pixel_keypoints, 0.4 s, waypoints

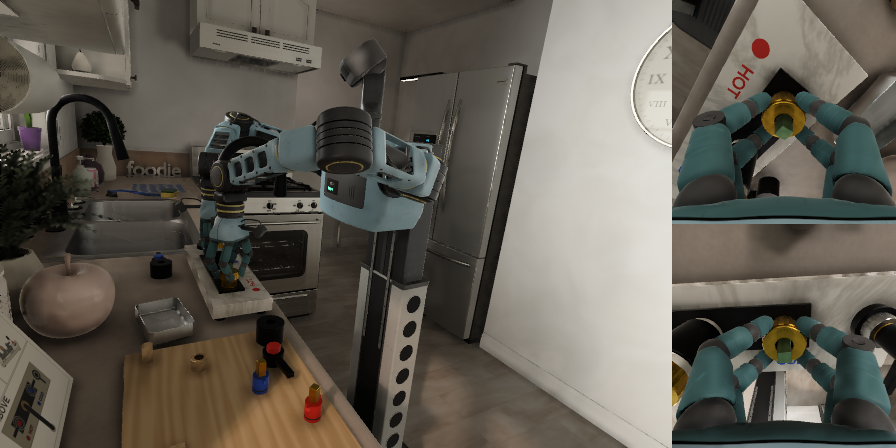R -337 62 1003, -9 97 24, -45 -26 86, 20, tips 20 -17 130, 19 19 130, -19 19 131, -19 -18 131. L -246 110 844, -9 97 24, -38 19 -91, 21, tips 20 18 130, 19 -20 131, -19 -19 130, -19 18 130. Base. Camera 412, 9 -97 -24

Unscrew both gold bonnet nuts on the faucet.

R377467500381533516372531484t499517493i500473487m500472486r500528486 L394494499395572509392566490t499483492i500527488m500526488r500475488
